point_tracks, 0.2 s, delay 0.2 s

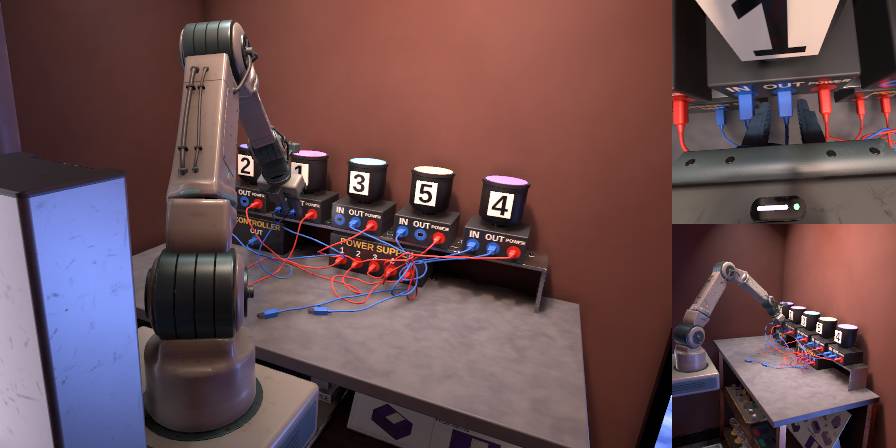R -116 -37 1262, 20 63 75, 91 17 -38, 30. Base. Camera 502, 6 -95 -30
0: (278.0, 176.8, 1.172)
1: (282.8, 207.5, 1.272)
2: (299.2, 210.4, 1.253)
base: (0.000, 0.000, 0.000)

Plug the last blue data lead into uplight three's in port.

0: (278.4, 167.6, 1.123)
1: (279.8, 200.0, 1.223)
2: (297.9, 202.4, 1.209)
